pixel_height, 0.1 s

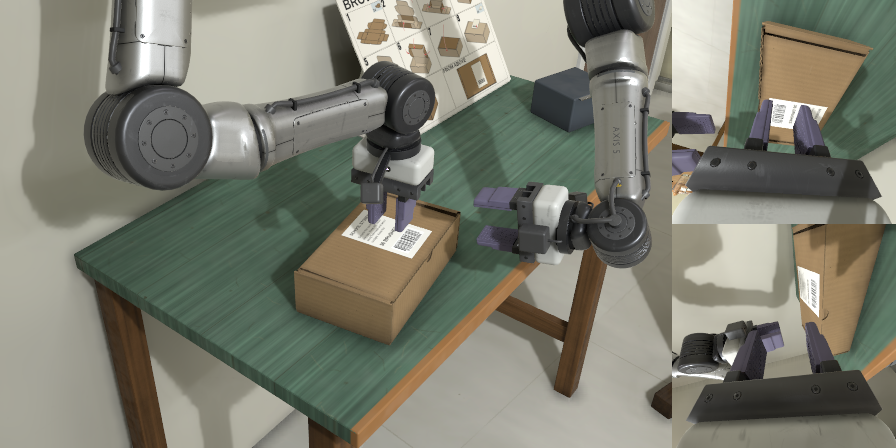R 204 618 894, -86 17 47, 15 98 -8, 50. L 71 607 887, 0 100 0, -88 0 48, 29. Base. Camera 770, 0 58 82, 100 1 0

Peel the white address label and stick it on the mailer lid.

R487216152 L379210182500500500521 B500500500
